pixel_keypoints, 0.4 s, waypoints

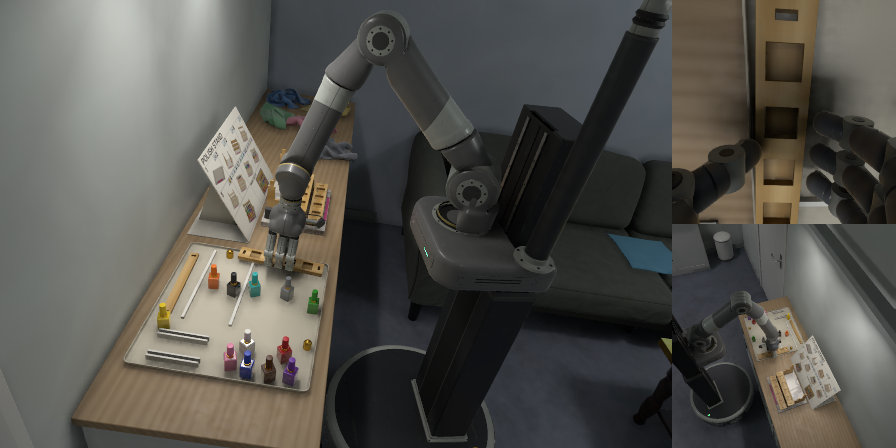R -156 93 1359, -18 82 55, -12 53 -84, 41, tips 0 -32 175, 30 33 177, 0 33 178, -30 33 177. Base. Camera 1687, 13 -81 -57

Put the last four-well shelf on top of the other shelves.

R449504483446545487442566481t500495502i500500501m500501501r500500501 B500500500
